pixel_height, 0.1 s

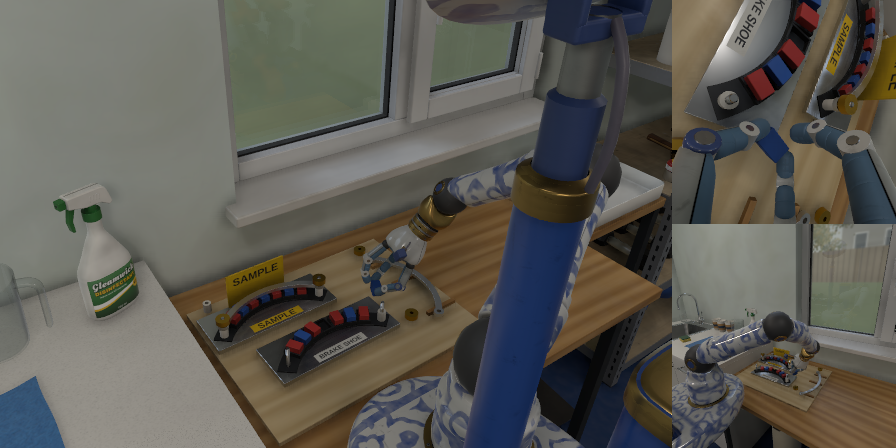R 91 817 1014, -59 80 -10, -51 -27 82, 26, tips 0 -24 146, 13 7 144, -20 13 146. Base. Camera 905, 1 55 83, 100 -1 0

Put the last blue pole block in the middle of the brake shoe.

R351290092492475504485t500505498i500500500m505492497 B500500500
